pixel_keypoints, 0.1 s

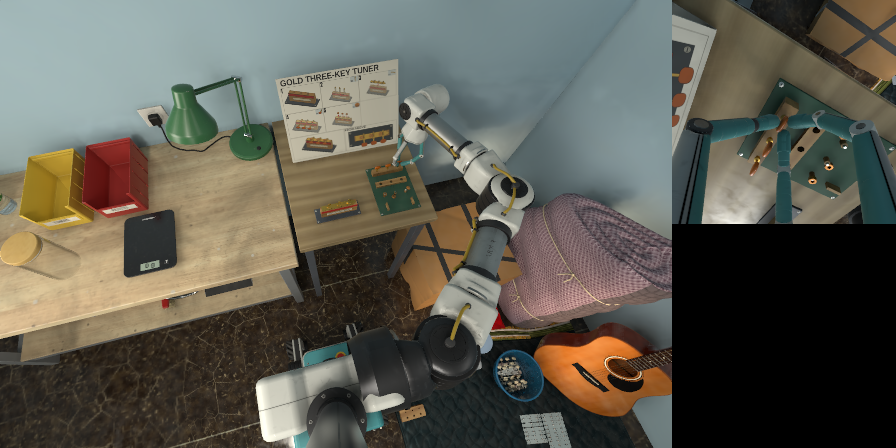R 231 -224 1194, -15 44 89, 25 88 -40, 9, tips 0 -12 198, 10 6 197, -8 5 197. Base. Camera 1050, 0 -41 -91

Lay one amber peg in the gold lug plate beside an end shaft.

R573374500561400502564414498t500496502i504503502m495503502 B500500500
